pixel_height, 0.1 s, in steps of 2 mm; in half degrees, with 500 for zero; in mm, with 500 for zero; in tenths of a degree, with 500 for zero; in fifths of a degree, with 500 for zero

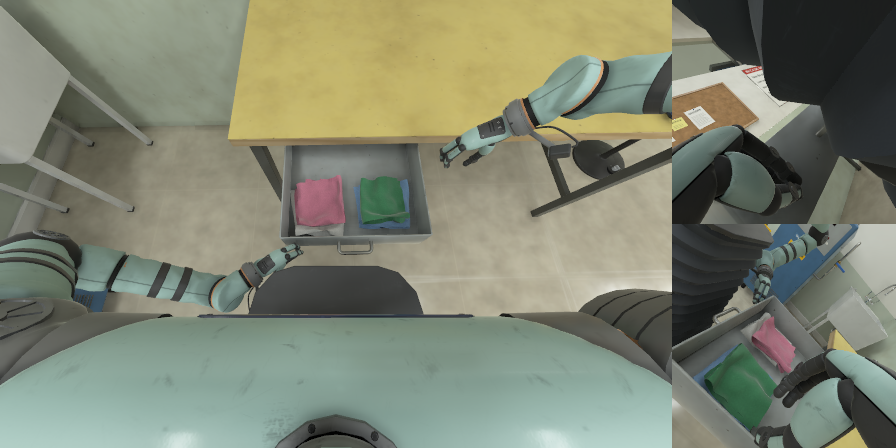R 274 439 294, 0 100 0, -100 0 -1, 31, tips 13 17 104, 17 61 105, 3 61 105. L -105 613 122, 53 73 42, -57 68 -46, 0, tips 13 -36 104, 17 -44 105, 3 -41 105. Base. Head 0 63. Camera 1321, 0 95 32, 100 0 0

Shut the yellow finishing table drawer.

R456161441500500500501t500500500i500500500m500500500 L297250354t500497499i500503499m500501499 B500500500 E500499
